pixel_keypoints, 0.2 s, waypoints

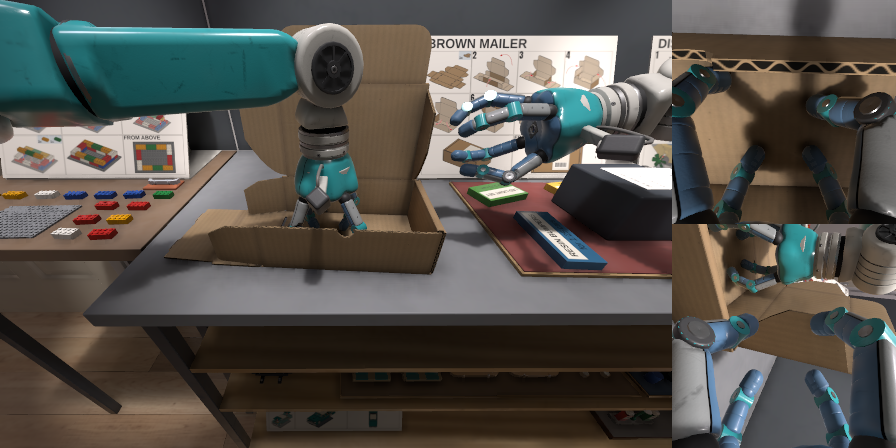R 167 -104 318, -95 13 29, -8 -98 18, 55, tips 0 -34 123, 35 0 123, 0 34 123, -34 0 123. L -12 14 374, 1 82 58, -74 40 -55, 48, tips 0 31 121, 56 0 122, 0 -31 121, -31 0 120. Base. Head 0 36. Camera 241, 0 -81 -58

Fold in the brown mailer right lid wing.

R758332390643437412623359421t500499499i500500499m500500500r500500500 L485394495464527482507493508t500508502i492500501m500492502r492500502 B500500500 E500500
